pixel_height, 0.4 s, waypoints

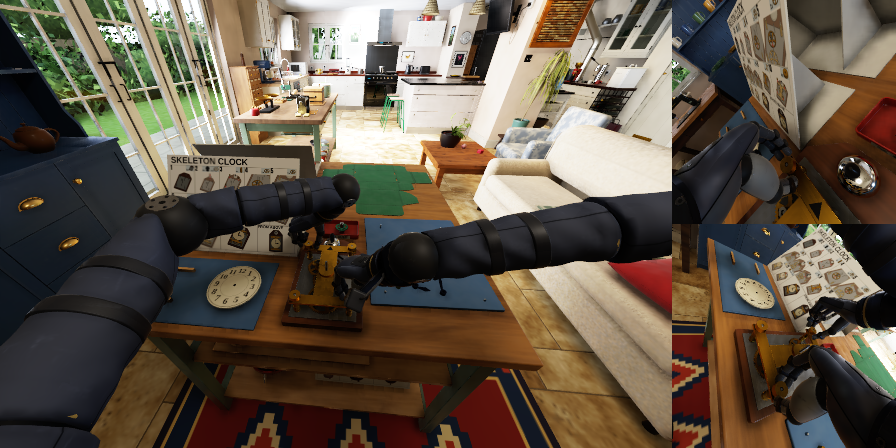R 31 427 298, 0 100 0, -66 0 75, 16, tips 12 32 124, 24 62 125, 6 62 125, -10 43 56, -22 41 51. L -77 426 481, 0 100 0, 94 0 -34, 29, tips 15 -25 125, 24 -68 125, 6 -69 126, -10 -40 66, -22 -39 60. Base. Camera 509, 0 60 80, 100 0 0

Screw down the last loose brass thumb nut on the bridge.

R349297084500500499501t500499500i500501500m500501500r500500500l500500500 L308242084500502500487t500494500i500506500m500507500r500500500l500500499 B500500500
